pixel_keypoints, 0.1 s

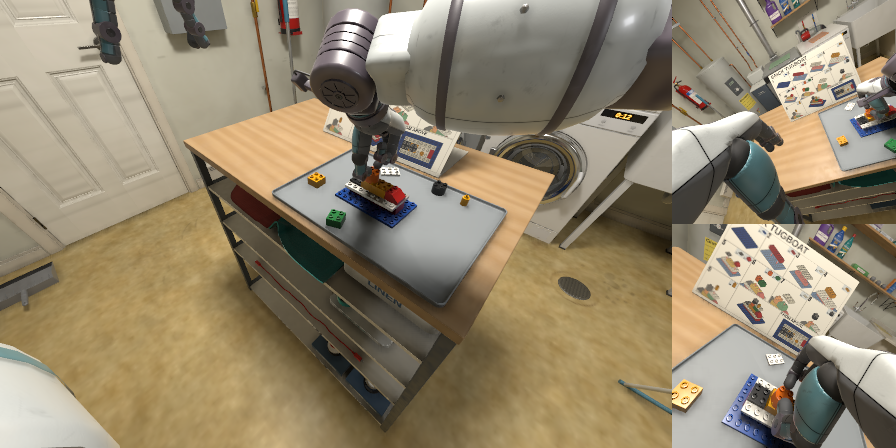R 80 -107 538, -1 71 71, 70 -50 51, 7, tips 25 39 132, 27 77 134, 9 56 78. L -267 -274 382, 0 73 69, -48 60 -64, 119, tips 21 14 152, 30 -130 154, 6 -130 154. Camera 362, 0 -73 -68

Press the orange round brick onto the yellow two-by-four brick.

R544341506533427506539423500t500502500i501497500m500500500 L277097507276240506362220505
